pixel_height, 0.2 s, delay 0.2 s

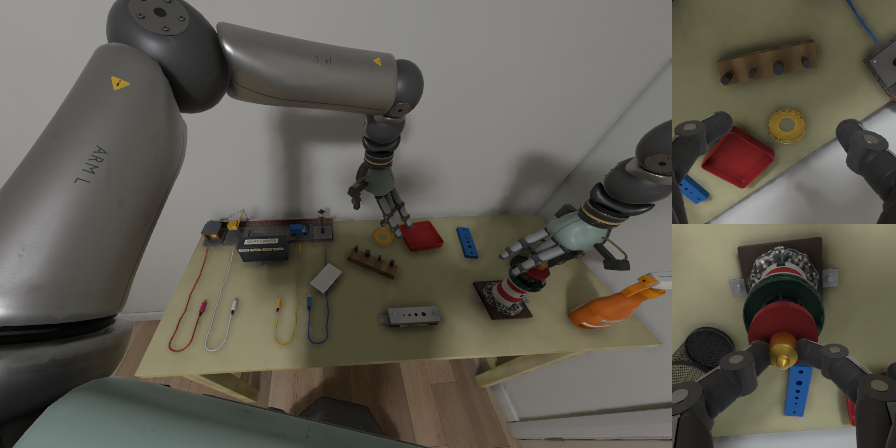R 488 444 300, 0 100 0, -100 0 -2, 13, tips 0 -17 144, 23 79 145, 0 14 146, -23 80 144. L 89 403 427, 0 100 1, -73 0 69, 70, tips 0 45 145, 23 -101 131, 0 -43 147, -23 -101 130. Base. Head 10 46. Camera 641, 0 72 69, 100 0 0

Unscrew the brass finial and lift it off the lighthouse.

R544261198500398500487t500521490i500498501m500468482r500499501 L369212238500500500499t500500500i500498499m500499500r500498499 B500500500 E499500
